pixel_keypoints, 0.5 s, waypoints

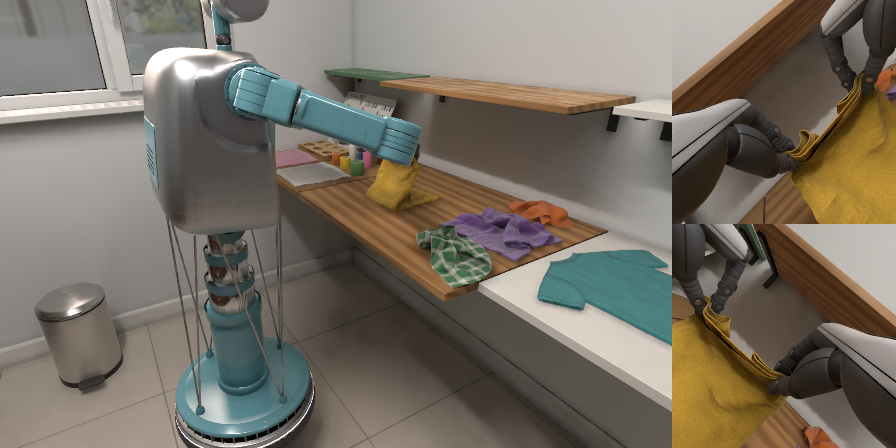R 243 -209 1365, 41 57 72, 55 -78 30, 0, tips 15 38 126, 22 52 126, 4 51 127. L 176 -258 1476, 58 68 44, -79 61 8, 0, tips 13 -38 125, 22 -49 125, 3 -50 125. Base. Camera 1328, -2 -91 -41

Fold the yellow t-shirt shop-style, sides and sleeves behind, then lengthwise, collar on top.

R562363499572406499575399499t506544476i497474485m501482490 L529348499546391499550385499t508458478i495526486m503513493 B504500500
